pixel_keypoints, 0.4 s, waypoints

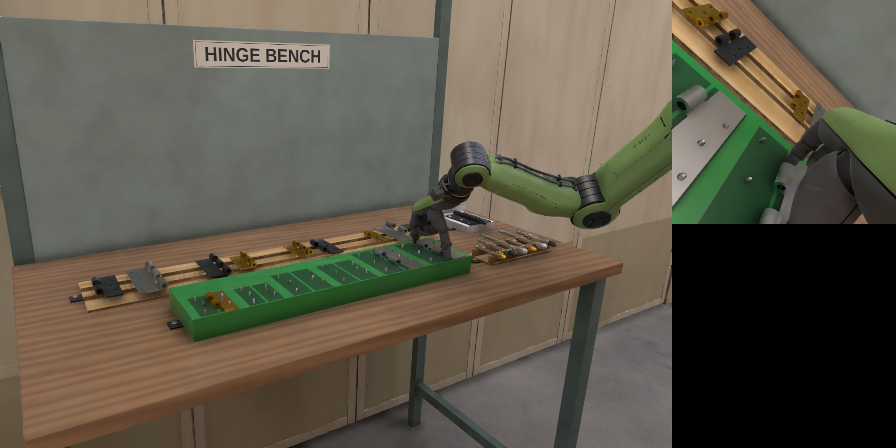R 204 45 1149, 11 92 37, -52 -27 81, 58, tips 15 -3 124, 15 96 125, 6 44 74, -10 40 66. Base. Camera 431, 2 -96 -29

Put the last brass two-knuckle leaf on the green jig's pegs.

R588436495599522502581510490t500512500i500487500m500500500r500500500 B500500500
